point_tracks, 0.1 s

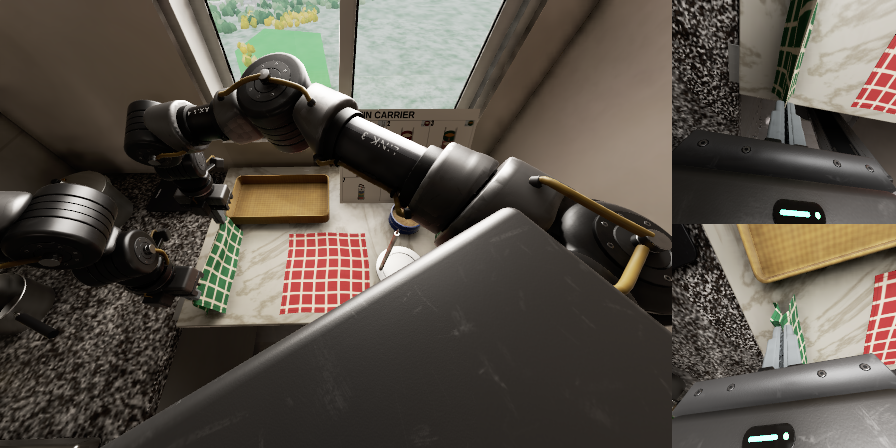R -325 -15 626, -6 54 84, 100 4 5, 2. L -327 162 512, 0 54 84, 100 1 0, 2. Base. Camera 643, 0 -54 -84
0: (199.5, 189.2, 0.525)
1: (214.7, 217.6, 0.625)
2: (222.8, 217.9, 0.626)
10: (157.0, 276.1, 0.411)
11: (196.9, 293.7, 0.512)
12: (187.2, 293.6, 0.512)
base: (0.000, 0.000, 0.000)

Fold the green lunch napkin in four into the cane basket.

0: (189.6, 181.3, 0.502)
1: (205.4, 211.9, 0.602)
2: (214.5, 212.4, 0.604)
10: (139.9, 271.2, 0.389)
11: (185.3, 290.9, 0.490)
12: (174.6, 290.8, 0.490)
